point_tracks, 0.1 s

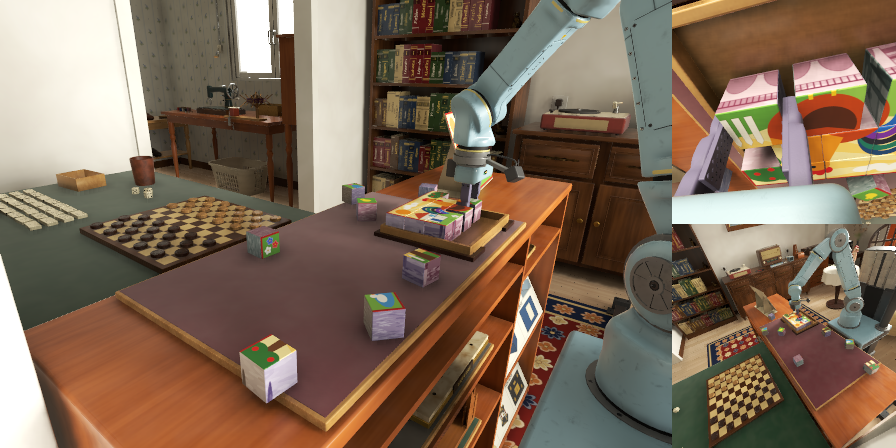R 263 -35 842, -1 94 34, -61 27 -75, 39. Base. Camera 309, 0 -94 -34
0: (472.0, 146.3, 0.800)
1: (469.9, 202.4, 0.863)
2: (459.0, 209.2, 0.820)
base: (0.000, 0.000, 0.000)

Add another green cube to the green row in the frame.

0: (470.1, 147.9, 0.795)
1: (467.3, 204.7, 0.855)
2: (458.0, 210.5, 0.819)
